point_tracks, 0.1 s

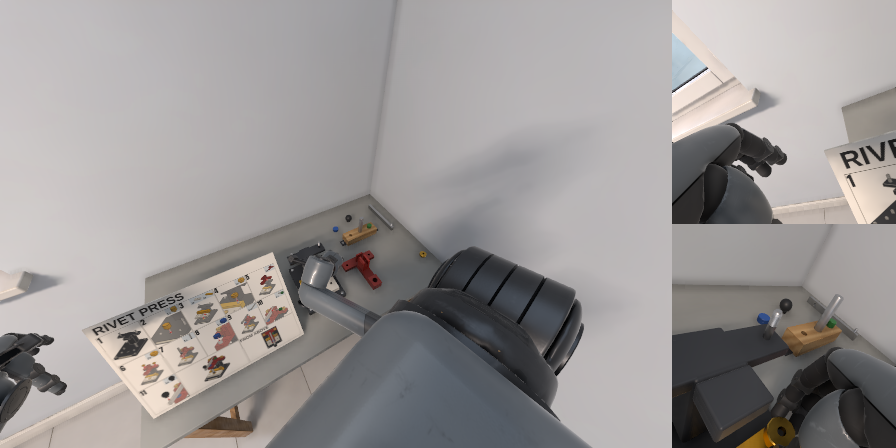R -38 167 812, -17 60 78, 53 -61 58, 19, tips 15 30 123, 25 67 125, 6 65 124, -13 40 60. L -545 267 422, 1 68 74, 82 42 -39, 96, tips 17 13 122, 29 -106 123, 6 -107 125, -18 -107 121. Base. Head -44 47. Camera 1547, 0 -69 -73
0: (329.4, 252.6, 0.719)
1: (321.5, 273.1, 0.801)
2: (327.5, 265.1, 0.824)
3: (0.015, 0.030, 0.123)
4: (0.025, 0.067, 0.125)
5: (0.006, 0.065, 0.124)
6: (-0.013, 0.040, 0.060)
10: (-31.6, 347.7, 0.334)
11: (55.7, 386.4, 0.399)
12: (36.5, 345.1, 0.445)
13: (0.017, 0.013, 0.122)
14: (0.029, -0.106, 0.123)
15: (0.006, -0.107, 0.125)
16: (-0.018, -0.107, 0.121)
base: (0.000, 0.000, 0.000)
head: (-0.774, 0.814)

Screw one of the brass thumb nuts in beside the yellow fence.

0: (328.5, 253.1, 0.717)
1: (322.1, 271.5, 0.806)
2: (326.5, 266.5, 0.820)
3: (0.015, 0.031, 0.123)
4: (0.025, 0.067, 0.124)
5: (0.006, 0.065, 0.123)
6: (-0.013, 0.040, 0.062)
10: (-30.3, 347.1, 0.334)
11: (56.5, 386.0, 0.400)
12: (37.4, 344.7, 0.445)
